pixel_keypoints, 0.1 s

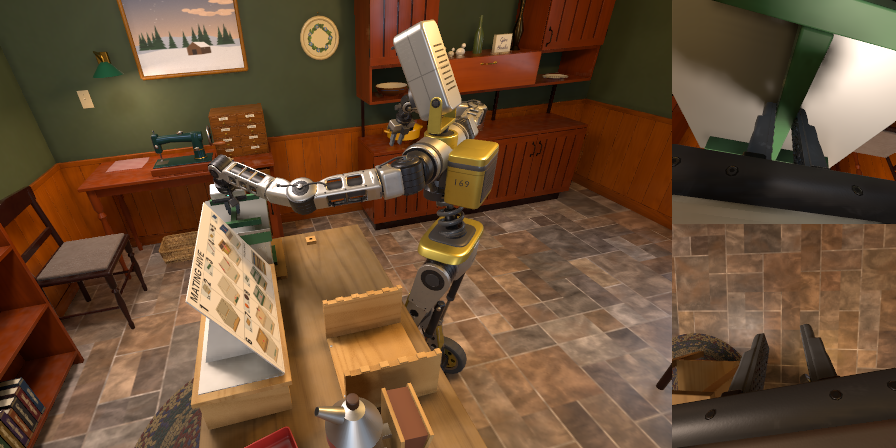R 281 -385 1703, -13 61 78, 90 -26 35, 34. L -360 -49 1276, -4 60 80, -97 16 -17, 18. Base. Camera 826, -5 -86 -51

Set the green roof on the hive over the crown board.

R565345500 L391444501395480502401479500 B500500500
